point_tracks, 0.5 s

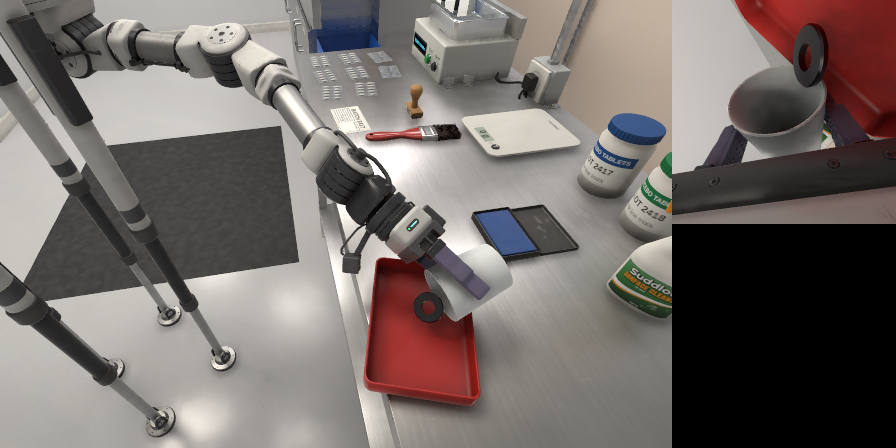R 172 84 477, 71 68 -16, 4 18 98, 72. Camera 481, -3 -70 -71
0: (397.7, 224.7, 0.496)
1: (477.3, 286.4, 0.432)
2: (455.5, 287.1, 0.522)

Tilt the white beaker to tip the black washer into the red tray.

0: (392.4, 227.4, 0.493)
1: (464.4, 296.9, 0.431)
2: (456.7, 284.1, 0.518)
